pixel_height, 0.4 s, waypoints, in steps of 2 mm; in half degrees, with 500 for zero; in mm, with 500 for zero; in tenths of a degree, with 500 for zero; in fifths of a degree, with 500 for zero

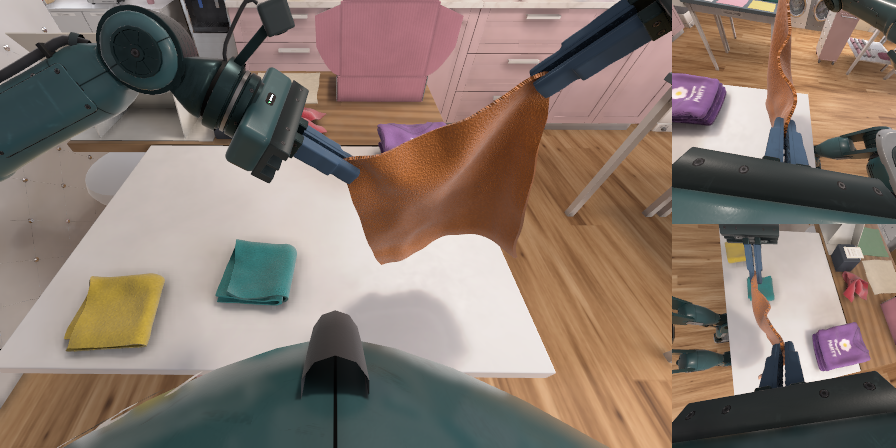R 200 115 284, -54 80 25, 0 -30 95, 5. L 13 211 270, 82 56 -4, -10 7 -99, 4. Base. Head 0 49. Camera 1288, 0 75 66, 100 0 0

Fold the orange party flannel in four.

R546117568495499502501 L343163542508491528502 B500500500
